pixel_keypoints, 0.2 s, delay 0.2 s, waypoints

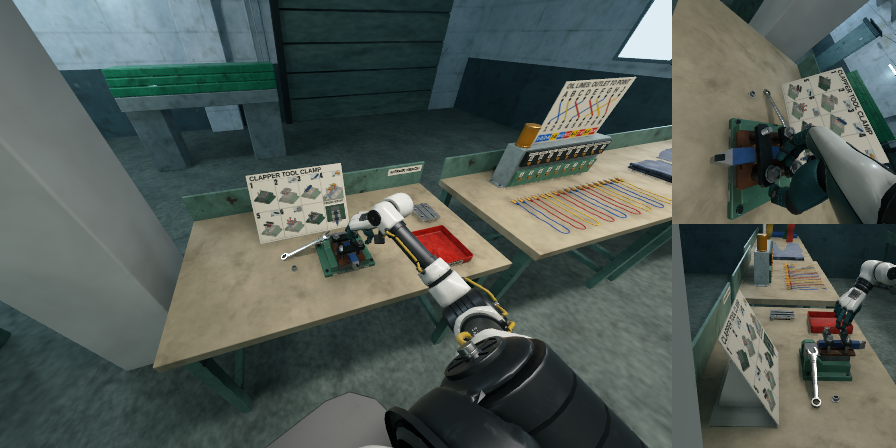R 87 56 805, 10 60 79, -92 -25 31, 34, tips 15 22 125, 24 71 125, 6 71 125, -10 40 66, -21 39 60. Base. Camera 1568, 0 -76 -65

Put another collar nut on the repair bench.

R523495509531529506514522510t500499500i500501500m500500500r500500499l500500500 B500500500
